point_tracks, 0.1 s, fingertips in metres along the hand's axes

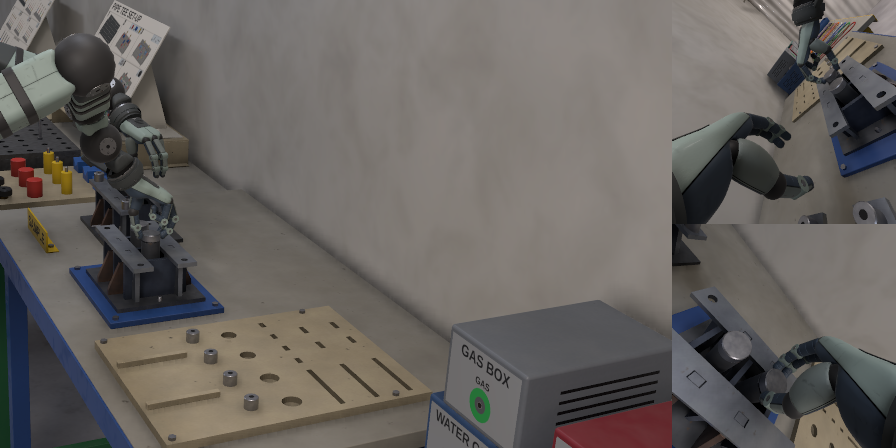R -332 14 1919, -8 94 33, 88 -9 46, 27, tips 13 18 104, 20 57 105, 5 58 105, -9 36 47. L -372 -100 2120, 19 98 9, -72 7 69, 50, tips 13 -8 104, 20 -71 105, 5 -71 106, -8 -34 55. Base. Camera 1645, 7 -94 -33
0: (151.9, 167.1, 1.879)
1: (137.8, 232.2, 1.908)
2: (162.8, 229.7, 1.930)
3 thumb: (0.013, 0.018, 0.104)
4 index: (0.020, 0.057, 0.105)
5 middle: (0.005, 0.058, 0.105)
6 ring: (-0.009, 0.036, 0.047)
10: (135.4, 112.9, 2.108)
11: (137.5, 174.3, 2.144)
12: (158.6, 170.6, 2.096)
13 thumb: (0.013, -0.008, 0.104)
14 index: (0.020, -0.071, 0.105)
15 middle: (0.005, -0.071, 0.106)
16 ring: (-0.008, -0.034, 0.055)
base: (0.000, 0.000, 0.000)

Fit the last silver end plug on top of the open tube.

0: (150.7, 168.1, 1.880)
1: (141.6, 232.9, 1.912)
2: (158.7, 231.0, 1.927)
3 thumb: (0.014, 0.036, 0.099)
4 index: (0.019, 0.050, 0.103)
5 middle: (0.005, 0.048, 0.102)
10: (135.6, 113.0, 2.109)
11: (137.7, 174.5, 2.144)
12: (158.8, 170.7, 2.096)
